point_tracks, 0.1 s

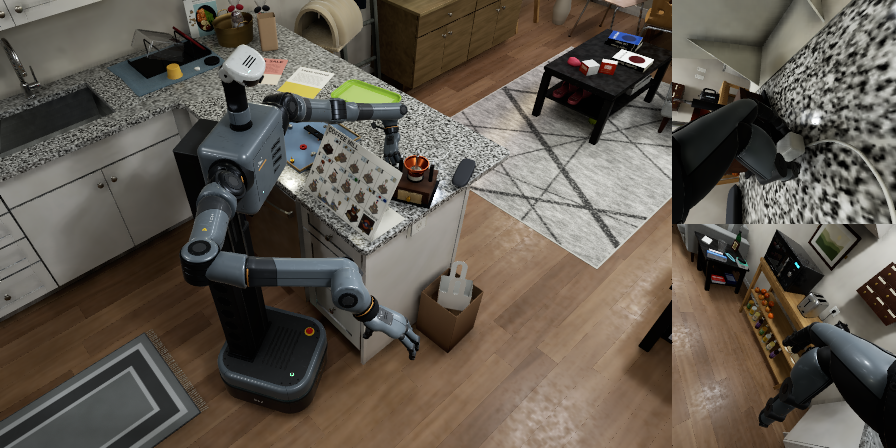R 135 289 1304, 2 70 72, 97 16 -18, 96, tips 16 -13 122, 29 106 123, 6 107 124, -18 107 121. L 262 -266 2305, 40 68 62, 27 -73 63, 28, tips 17 -16 123, 26 -76 125, 6 -44 75, -13 -40 67. Base. Camera 1494, -2 -70 -71
0: (391.7, 310.7, 1.218)
1: (366.3, 333.9, 1.315)
2: (412.2, 343.1, 1.294)
3: (0.016, -0.013, 0.122)
4: (0.029, 0.106, 0.123)
5: (0.006, 0.107, 0.124)
6: (-0.018, 0.107, 0.121)
10: (385.1, 141.7, 2.231)
11: (395.4, 159.3, 2.320)
12: (393.2, 166.4, 2.290)
13: (0.017, -0.016, 0.123)
14: (0.026, -0.076, 0.125)
15: (0.006, -0.044, 0.075)
16: (-0.013, -0.040, 0.067)
base: (0.000, 0.000, 0.000)

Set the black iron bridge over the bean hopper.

0: (391.7, 310.8, 1.218)
1: (366.4, 334.0, 1.315)
2: (412.3, 343.1, 1.294)
3: (0.017, -0.012, 0.122)
4: (0.029, 0.107, 0.123)
10: (385.2, 142.1, 2.230)
11: (395.4, 159.8, 2.318)
12: (393.4, 166.5, 2.290)
13: (0.017, -0.019, 0.123)
14: (0.026, -0.074, 0.125)
